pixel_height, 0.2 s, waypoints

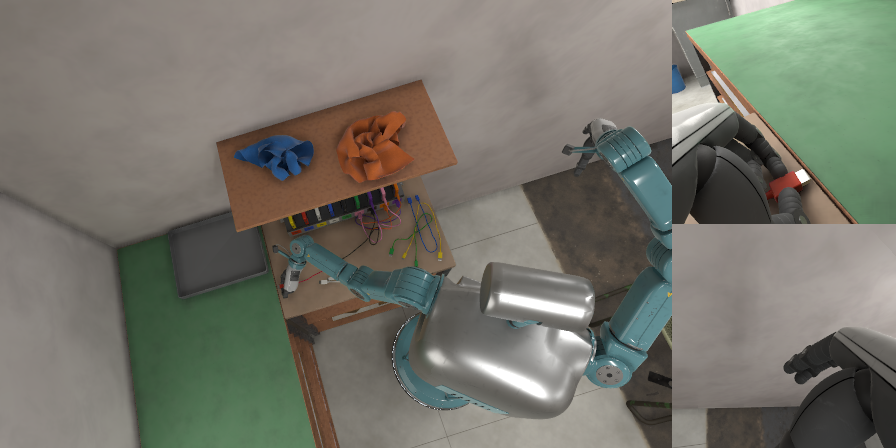R 511 999 517, 0 100 0, 39 0 92, 96, tips 15 -12 123, 21 106 124, 4 106 125. L -358 1657 329, -50 86 -5, -10 0 100, 3, tips 18 -33 106, 18 -60 107, 6 -44 67. Base. Camera 1653, -9 94 33, 100 9 0

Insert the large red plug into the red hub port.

R583150654 L281285006500501500497t500493497i501508496m500500497
